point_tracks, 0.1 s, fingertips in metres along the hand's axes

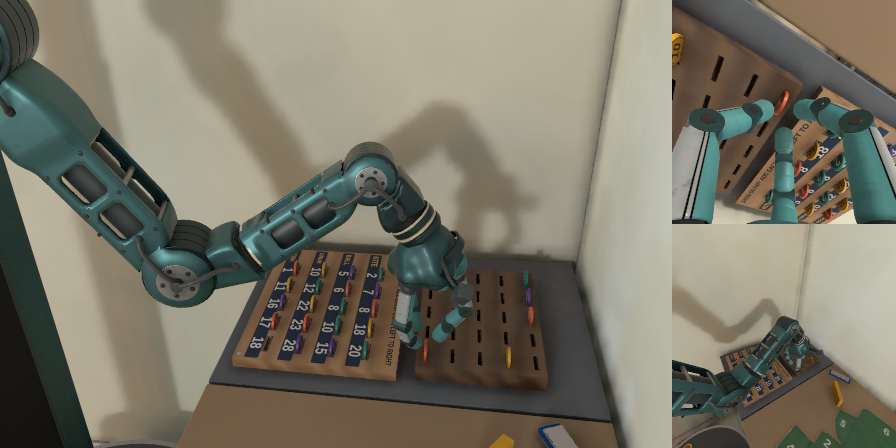R 119 144 883, 3 87 49, -98 -6 17, 23, tips 0 -20 152, 17 10 153, -17 10 152. Base. Camera 628, -4 -87 -49
0: (425.6, 254.6, 0.824)
1: (438.5, 330.8, 0.880)
2: (406.8, 328.2, 0.887)
3 thumb: (0.000, -0.020, 0.152)
4 index: (0.017, 0.010, 0.153)
5 middle: (-0.017, 0.010, 0.152)
base: (0.000, 0.000, 0.000)

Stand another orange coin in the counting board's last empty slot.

0: (425.4, 259.3, 0.828)
1: (438.4, 334.9, 0.883)
2: (406.7, 332.3, 0.890)
3 thumb: (0.000, -0.021, 0.152)
4 index: (0.016, 0.010, 0.152)
5 middle: (-0.016, 0.009, 0.153)
